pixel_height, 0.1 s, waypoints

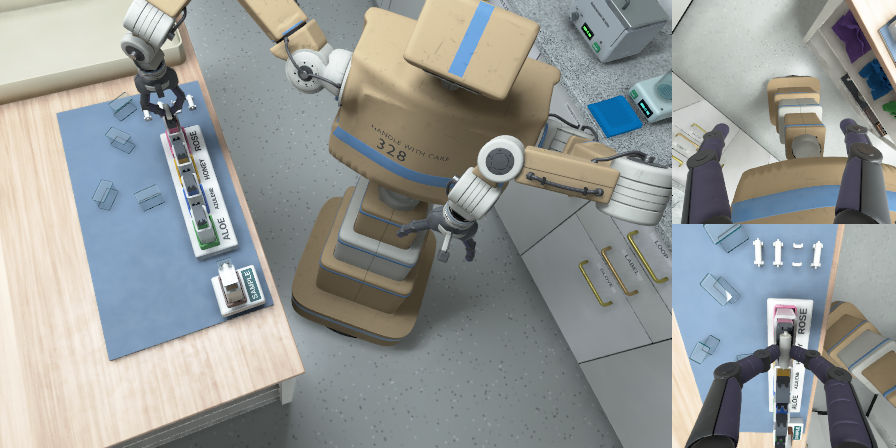R -310 1067 746, 0 100 1, 94 0 35, 7, tips 0 -11 145, 0 13 146. L 300 959 378, 0 100 0, -95 0 32, 126, tips 0 75 146, 0 -74 147. Base. Camera 1269, 9 91 40, 100 -10 0

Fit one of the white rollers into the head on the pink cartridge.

R166112193500500500493t500511495i500482492 L435244310500500500500 B500500499
